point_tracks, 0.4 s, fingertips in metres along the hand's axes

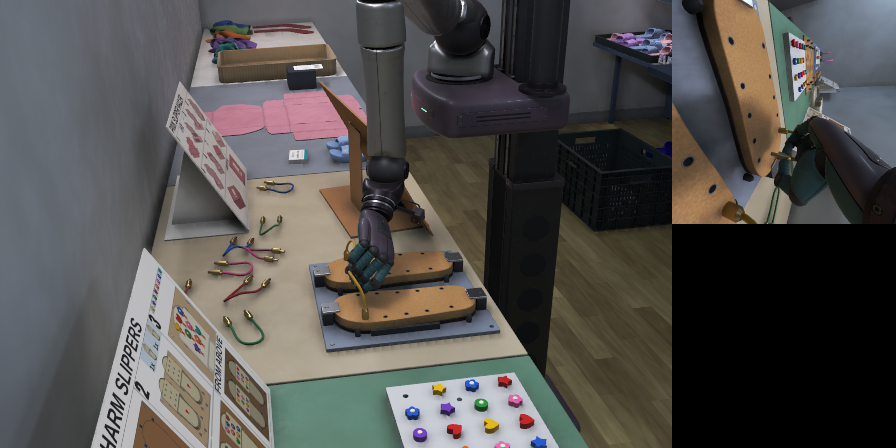R 29 113 1260, -59 80 9, 38 37 -85, 0, tips 17 36 105, 19 56 107, 7 45 63, -10 43 56, -22 42 51. Base. Camera 689, -4 -91 -42
0: (391.8, 232.3, 1.249)
1: (349.3, 284.2, 1.269)
2: (353.9, 289.3, 1.252)
3 thumb: (0.017, 0.036, 0.105)
4 index: (0.019, 0.056, 0.107)
5 middle: (0.007, 0.045, 0.063)
6 ring: (-0.010, 0.043, 0.056)
7 little: (-0.022, 0.042, 0.051)
base: (0.000, 0.000, 0.000)

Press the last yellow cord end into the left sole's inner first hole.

0: (393.8, 234.6, 1.262)
1: (348.2, 284.1, 1.273)
2: (352.6, 288.7, 1.256)
3 thumb: (0.019, 0.050, 0.097)
4 index: (0.022, 0.043, 0.099)
7 little: (-0.021, 0.042, 0.051)
